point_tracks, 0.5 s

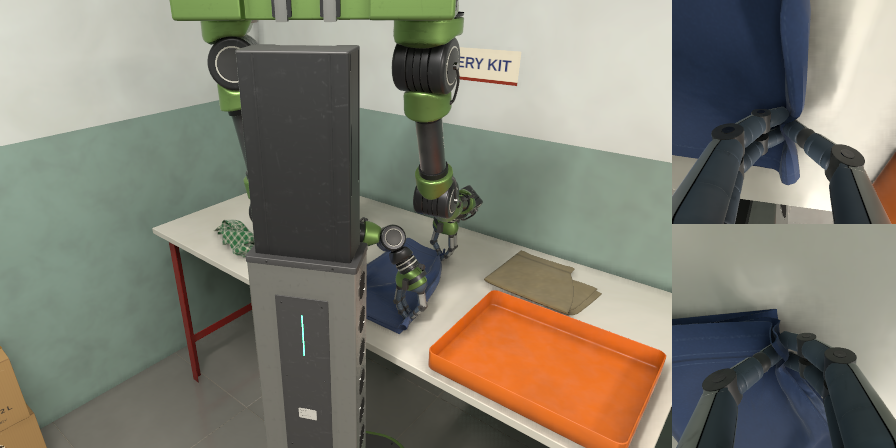R 374 106 1802, 2 90 43, 77 27 -59, 0, tips 0 -8 145, 12 3 147, -12 4 147. L 213 258 1491, 2 90 43, 82 23 -53, 0, tips 0 7 145, 12 -4 147, -12 -5 147. Base. Camera 1704, -2 -90 -43
0: (444.6, 222.3, 1.750)
1: (439.5, 252.4, 1.808)
2: (444.6, 254.2, 1.796)
3: (0.000, -0.008, 0.145)
4: (0.012, 0.003, 0.147)
5: (-0.012, 0.004, 0.147)
10: (410.6, 276.8, 1.439)
11: (411.8, 313.6, 1.485)
12: (405.6, 311.3, 1.496)
13: (0.000, 0.007, 0.145)
14: (0.012, -0.004, 0.147)
15: (-0.012, -0.005, 0.147)
base: (0.000, 0.000, 0.000)

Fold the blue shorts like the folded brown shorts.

0: (443.8, 217.9, 1.747)
1: (438.7, 248.3, 1.804)
2: (443.8, 250.0, 1.793)
3: (0.000, 0.020, 0.128)
4: (0.012, -0.019, 0.134)
5: (-0.012, -0.019, 0.134)
10: (408.1, 268.1, 1.434)
11: (409.4, 305.3, 1.481)
12: (403.2, 303.1, 1.491)
13: (0.000, -0.020, 0.129)
14: (0.012, 0.019, 0.134)
15: (-0.012, 0.018, 0.134)
